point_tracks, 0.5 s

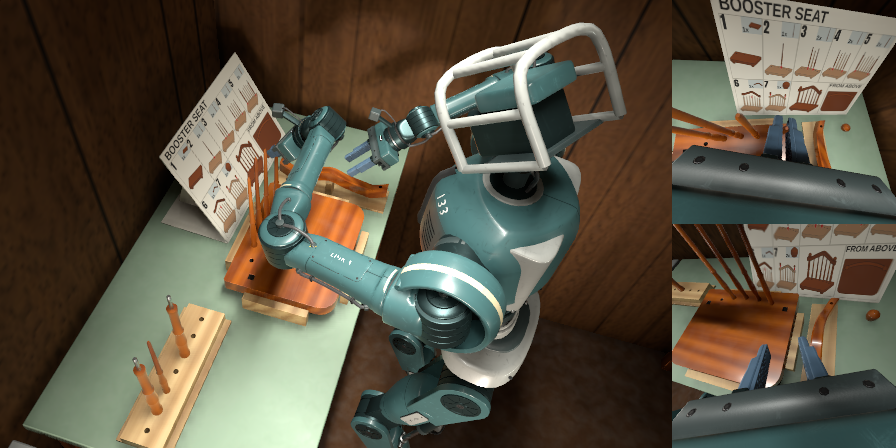R 39 -150 1538, -78 44 44, -10 -79 60, 40. L -144 -171 1436, -61 17 78, 52 -66 55, 6. Base. Camera 1302, 7 -61 -79
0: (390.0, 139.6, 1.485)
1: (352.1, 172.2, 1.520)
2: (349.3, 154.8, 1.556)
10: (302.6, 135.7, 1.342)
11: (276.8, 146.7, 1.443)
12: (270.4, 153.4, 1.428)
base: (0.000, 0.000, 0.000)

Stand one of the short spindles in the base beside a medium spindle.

0: (389.4, 139.5, 1.487)
1: (351.6, 172.2, 1.522)
2: (348.8, 154.8, 1.558)
10: (301.7, 135.0, 1.343)
11: (275.6, 147.4, 1.442)
12: (270.6, 152.6, 1.431)
